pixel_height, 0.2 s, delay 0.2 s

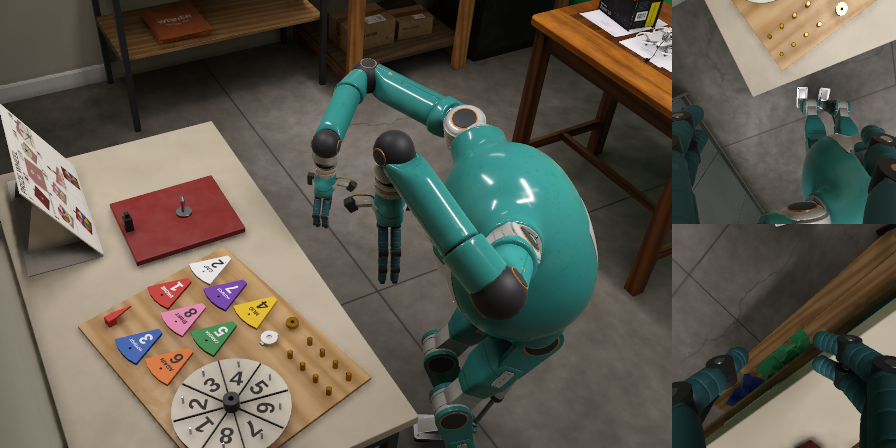R 7 1346 1544, 1 100 1, -20 1 -98, 54, tips 0 -39 146, 12 32 147, -12 32 147. L 122 1015 1070, 0 100 1, -5 -1 100, 126, tips 0 75 145, 12 -74 147, -12 -74 147. Base. Camera 1426, 2 67 75, 100 -3 0

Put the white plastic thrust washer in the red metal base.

R323215074500501500495t500505500i500500500m500500500 L384248411500500500500
